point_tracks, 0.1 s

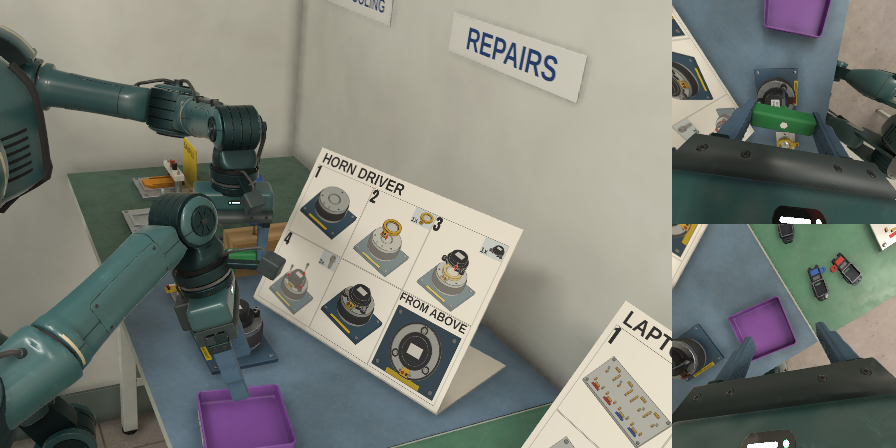R -120 179 924, 26 88 39, 10 38 -92, 85. L -157 56 1106, -9 90 42, -98 1 -22, 75. Base. Camera 707, 9 -90 -42
0: (207.6, 284.7, 0.877)
1: (239.6, 344.1, 0.972)
2: (237.5, 391.3, 0.875)
10: (232.6, 186.2, 1.055)
11: (197.5, 260.9, 1.095)
12: (261.8, 259.8, 1.116)
base: (0.000, 0.000, 0.000)

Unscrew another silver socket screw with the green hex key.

0: (207.6, 284.5, 0.876)
1: (239.5, 344.0, 0.972)
2: (237.5, 391.1, 0.875)
10: (232.6, 183.6, 1.054)
11: (200.9, 258.1, 1.096)
12: (258.7, 257.9, 1.113)
